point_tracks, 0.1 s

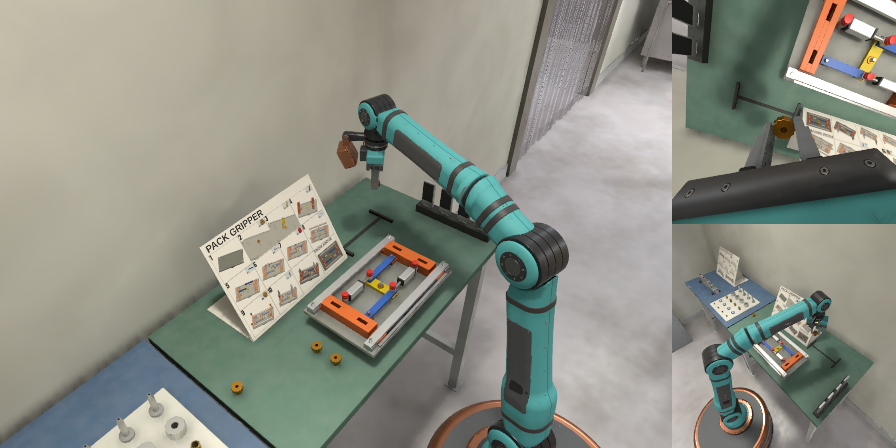R 115 -125 1515, 2 77 63, -13 63 -77, 28. Base. Camera 1130, -2 -77 -63
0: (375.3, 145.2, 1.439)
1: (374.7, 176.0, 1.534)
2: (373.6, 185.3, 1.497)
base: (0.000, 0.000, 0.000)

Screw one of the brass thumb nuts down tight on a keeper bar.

0: (386.0, 143.2, 1.410)
1: (381.9, 176.1, 1.499)
2: (386.5, 182.9, 1.472)
